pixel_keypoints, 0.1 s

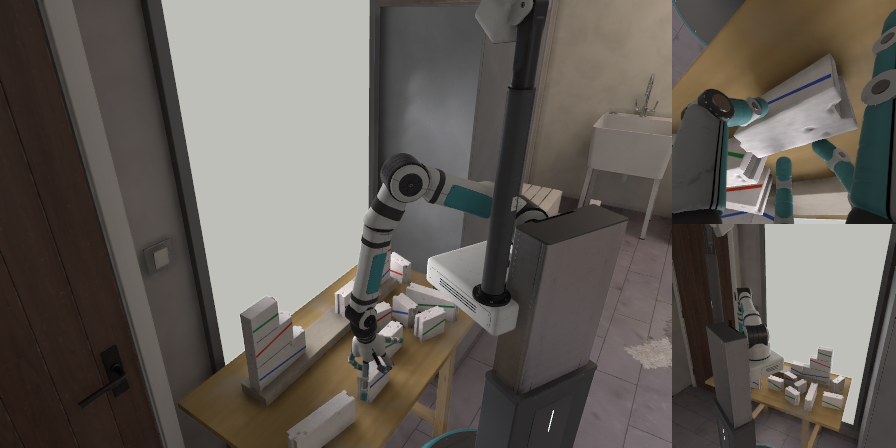R 117 437 1444, 19 75 63, -81 -24 54, 61, tips 0 -38 147, 111 -36 131, 23 32 147, -23 31 147, -111 -36 131. Base. Camera 1141, -3 -89 -45

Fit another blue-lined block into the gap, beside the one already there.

R531681506544720511528709501t500506500i502499498m494491500r505494500l498499498 B500500500
